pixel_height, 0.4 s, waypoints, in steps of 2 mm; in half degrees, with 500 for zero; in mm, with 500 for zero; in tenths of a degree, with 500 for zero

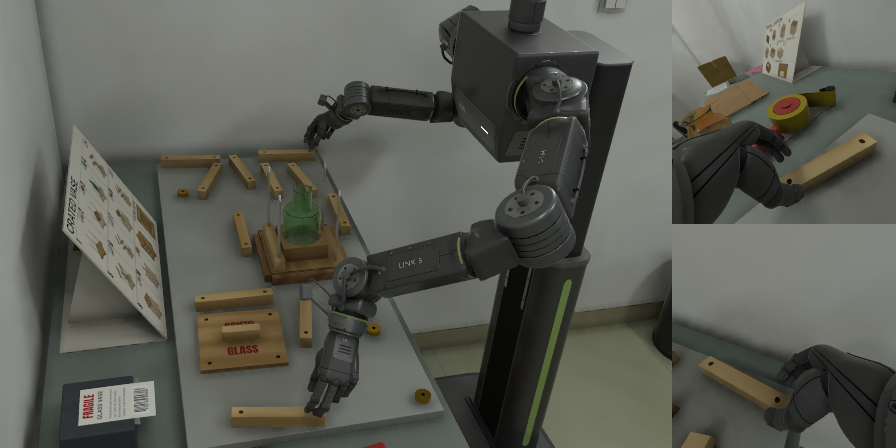R -24 882 1819, -47 86 -21, -22 12 97, 36, tips 13 15 104, 20 64 105, 5 64 105, -9 34 56, -18 33 50. L 7 874 873, -36 93 -2, -6 0 100, 36, tips 12 -15 105, 20 -63 106, 5 -64 106, -9 -34 56, -18 -32 50. Base. Camera 1788, 3 53 85, 100 -5 0

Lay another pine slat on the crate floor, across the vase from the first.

R309151440500500500499t500500500i500500501m500500500r500500500l500500500 L312396457500500500501t500500500i500499500m500500500r500500499l500500500 B500500500
